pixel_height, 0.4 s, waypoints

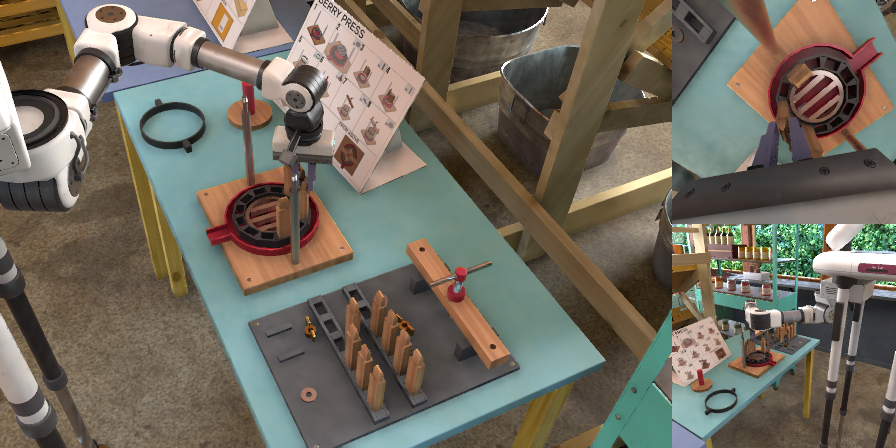R -34 1008 1059, 0 100 -1, -100 0 8, 16. Base. Camera 1135, 2 73 69, 100 -3 0

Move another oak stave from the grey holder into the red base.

R303175147500499500500
